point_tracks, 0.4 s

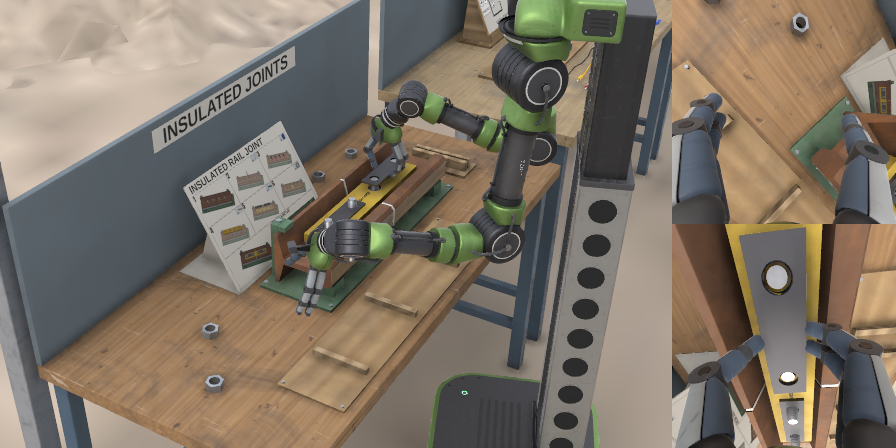R 134 -154 2609, -1 84 54, 86 28 -43, 42, tips 0 -30 145, 12 30 146, -12 30 147. L -86 137 2150, -46 69 56, -25 -70 67, 126, tips 0 75 145, 12 -74 146, -12 -73 147. Base. Camera 1415, 0 -84 -54
0: (385.4, 127.6, 2.544)
1: (373.9, 163.9, 2.622)
2: (393.9, 169.7, 2.596)
3: (0.000, -0.030, 0.145)
4: (0.012, 0.030, 0.146)
5: (-0.012, 0.030, 0.147)
10: (320.8, 247.3, 2.084)
11: (290.0, 260.0, 2.199)
12: (304.1, 308.0, 2.101)
13: (0.000, 0.075, 0.145)
14: (0.012, -0.074, 0.146)
15: (-0.012, -0.073, 0.147)
base: (0.000, 0.000, 0.000)

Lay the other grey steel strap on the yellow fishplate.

0: (385.3, 133.6, 2.554)
1: (376.0, 170.2, 2.629)
2: (391.5, 174.8, 2.608)
3: (0.000, -0.028, 0.144)
4: (0.012, 0.028, 0.146)
5: (-0.012, 0.028, 0.146)
10: (320.9, 247.4, 2.084)
11: (290.0, 260.0, 2.199)
12: (304.1, 308.0, 2.101)
14: (0.012, -0.073, 0.147)
